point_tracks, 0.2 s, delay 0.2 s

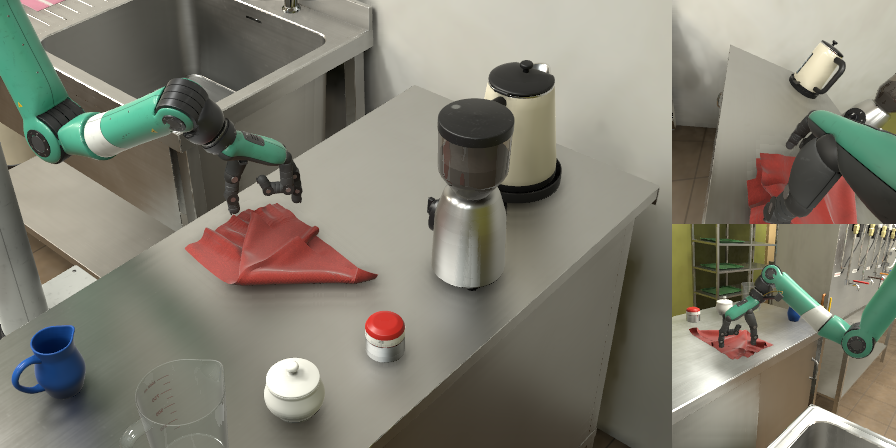R -128 -45 1826, 3 79 61, 97 -17 16, 65, tips 22 0 153, 22 115 155, 9 54 93. Camera 2027, -4 -79 -61
0: (259.4, 143.4, 1.752)
1: (241.8, 202.4, 1.819)
2: (287.5, 194.7, 1.833)
3: (0.022, 0.000, 0.153)
4: (0.022, 0.115, 0.155)
5: (0.009, 0.054, 0.093)

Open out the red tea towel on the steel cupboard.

0: (260.3, 142.3, 1.754)
1: (250.2, 197.5, 1.829)
2: (281.2, 197.4, 1.826)
3: (0.022, 0.019, 0.153)
4: (0.022, 0.095, 0.155)
5: (0.009, 0.054, 0.092)
